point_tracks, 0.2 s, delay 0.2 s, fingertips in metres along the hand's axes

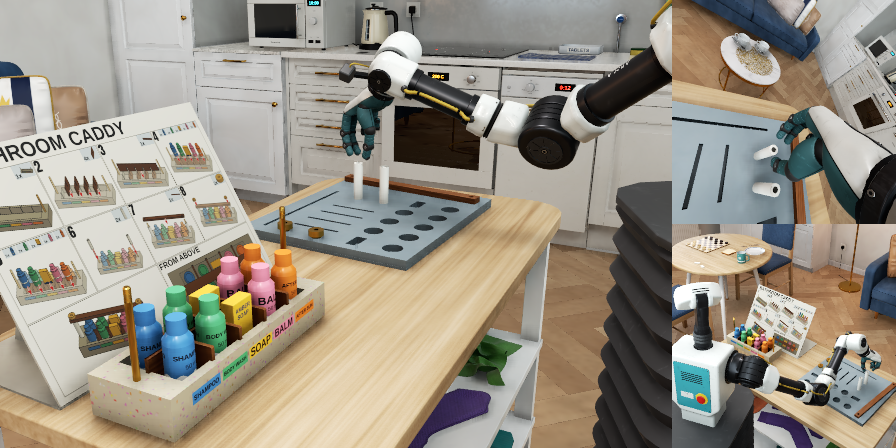R 48 -149 1409, 1 95 32, -53 -27 81, 29, tips 15 25 124, 24 69 125, 6 69 125, -10 41 65, -21 39 60. Base. Camera 429, -1 -95 -32
0: (359.0, 90.3, 1.371)
1: (365.5, 152.0, 1.389)
2: (352.1, 147.6, 1.429)
3 thumb: (0.015, 0.025, 0.124)
4 index: (0.024, 0.069, 0.125)
5 middle: (0.006, 0.069, 0.125)
6 ring: (-0.010, 0.041, 0.065)
7 little: (-0.021, 0.039, 0.060)
base: (0.000, 0.000, 0.000)

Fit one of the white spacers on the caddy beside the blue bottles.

0: (358.6, 110.0, 1.385)
1: (365.0, 170.8, 1.403)
2: (351.7, 165.9, 1.443)
3 thumb: (0.015, 0.025, 0.125)
